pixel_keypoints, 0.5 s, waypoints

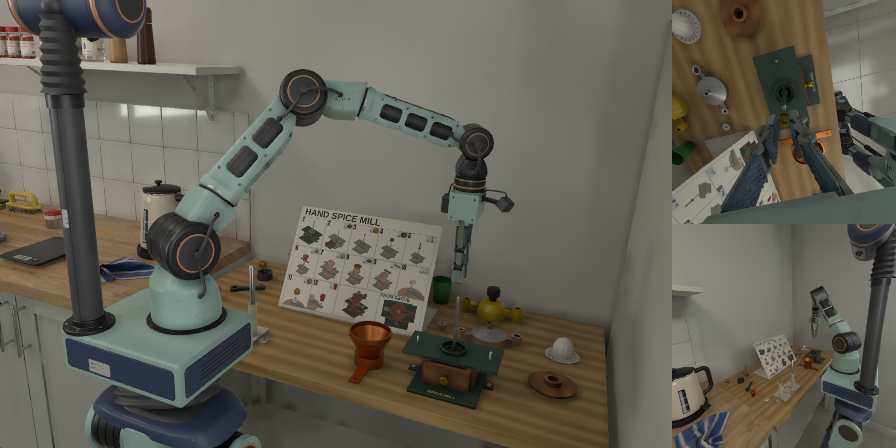R 267 101 1208, -3 95 31, -39 27 -88, 16. Base. Camera 706, 3 -96 -29

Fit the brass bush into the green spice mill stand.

R625554522621627515618633527 B500500500
